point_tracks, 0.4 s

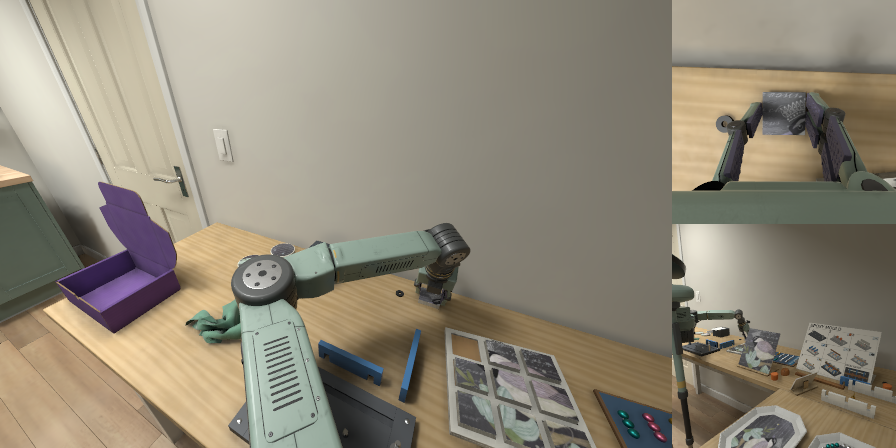R 270 194 692, 18 61 77, 91 20 -37, 56. Base. Camera 527, 0 -88 -47
0: (436.3, 271.9, 0.599)
1: (416.5, 287.2, 0.706)
2: (444.5, 295.4, 0.678)
base: (0.000, 0.000, 0.000)

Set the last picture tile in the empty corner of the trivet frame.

0: (437.9, 266.7, 0.591)
1: (419.2, 283.6, 0.695)
2: (444.1, 290.6, 0.671)
